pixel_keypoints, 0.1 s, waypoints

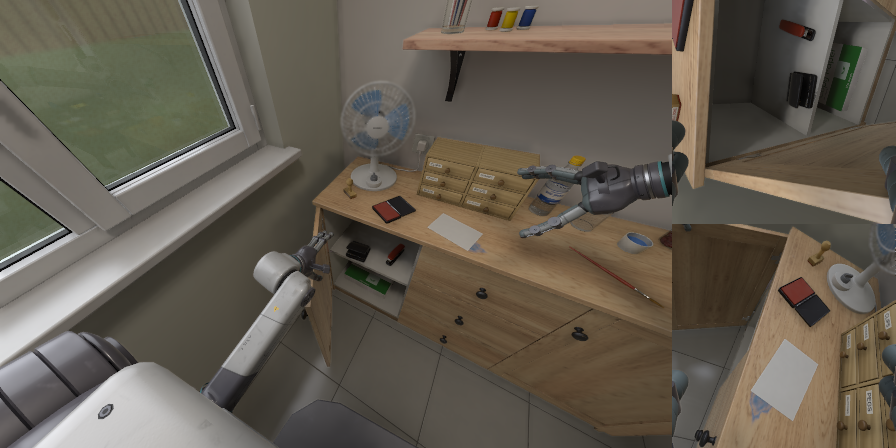R 433 -50 505, -51 12 85, 22 -94 27, 126, tips 0 -75 146, 12 74 147, -12 74 147. L -42 105 726, 41 -2 91, -18 98 10, 126, tips 0 75 146, 12 -74 147, -12 -74 147. Camera 1403, -6 -70 -71

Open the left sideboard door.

R775452551686492556707419536i500500500m500500500 L438557507458579507466514507t500500499
